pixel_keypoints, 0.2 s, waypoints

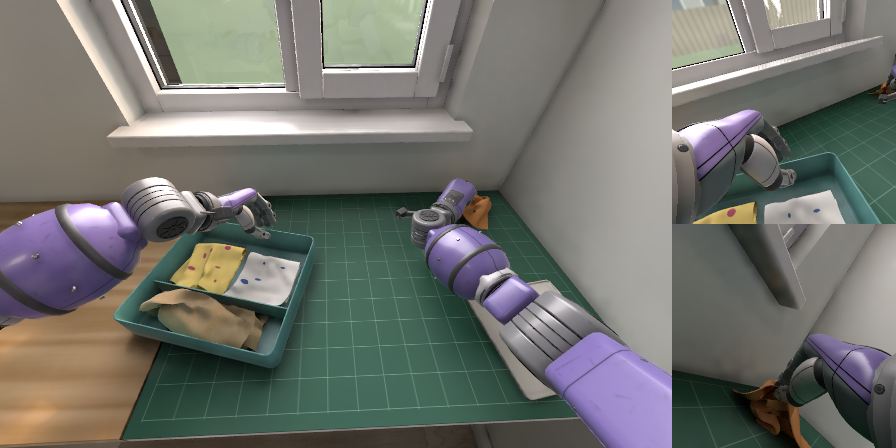R 338 -70 711, 52 8 85, 46 -87 -19, 0, tips 15 38 125, 20 49 125, 4 47 126, -12 47 121. L -148 8 554, 39 58 72, -8 80 -60, 20, tips 15 -29 124, 21 -64 125, 4 -65 125, -12 -65 122. Base. Head 2 45. Camera 514, 0 -71 -71

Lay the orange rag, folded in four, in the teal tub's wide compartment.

R617437474618462480624448480t501519493i500489496m501496498r500500500 L393448500t500500500i500500500m500500500r500500499 B500500500 E499500
